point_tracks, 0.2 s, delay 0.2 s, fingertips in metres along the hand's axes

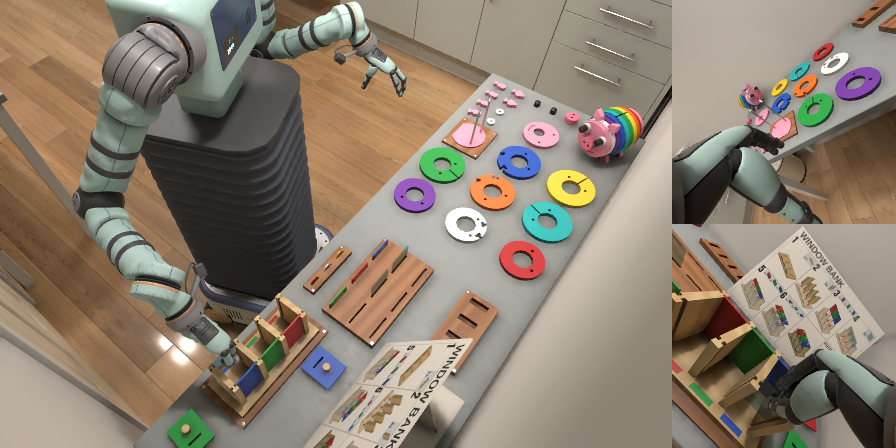R -209 245 941, 2 60 80, 78 49 -39, 0, tips 13 32 104, 18 44 105, 3 45 105. L 122 -356 1318, 3 57 82, -96 -21 18, 81, tips 13 10 103, 18 -89 104, 3 -90 105. Base. Camera 1023, -3 -57 -82
0: (209.6, 325.5, 0.845)
1: (220.3, 350.3, 0.945)
2: (227.6, 356.7, 0.937)
3 thumb: (0.013, 0.032, 0.104)
4 index: (0.018, 0.044, 0.105)
5 middle: (0.003, 0.045, 0.105)
10: (383.8, 49.1, 1.219)
11: (362.8, 84.9, 1.327)
12: (400.1, 91.2, 1.309)
13 thumb: (0.013, 0.010, 0.103)
14 index: (0.018, -0.089, 0.104)
15 middle: (0.003, -0.090, 0.105)
base: (0.000, 0.000, 0.000)

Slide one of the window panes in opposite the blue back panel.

0: (215.1, 335.1, 0.882)
1: (224.7, 358.2, 0.981)
2: (231.8, 364.3, 0.973)
3 thumb: (0.014, 0.040, 0.101)
4 index: (0.017, 0.039, 0.103)
5 middle: (0.004, 0.043, 0.104)
10: (383.8, 49.2, 1.219)
11: (362.8, 85.0, 1.327)
12: (400.1, 91.3, 1.309)
